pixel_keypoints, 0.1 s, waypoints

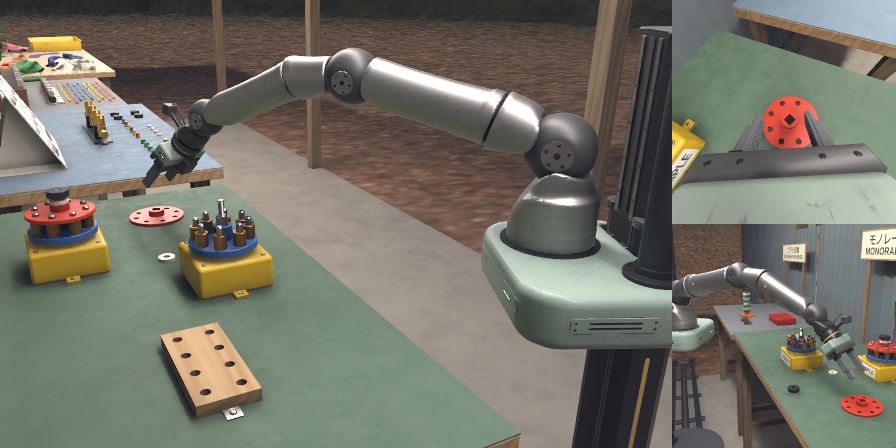R -408 -106 1483, -61 53 59, 53 -28 80, 58. Base. Camera 527, 0 -94 -35

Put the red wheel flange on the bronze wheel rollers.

R348413524309460521332447521 B500500500
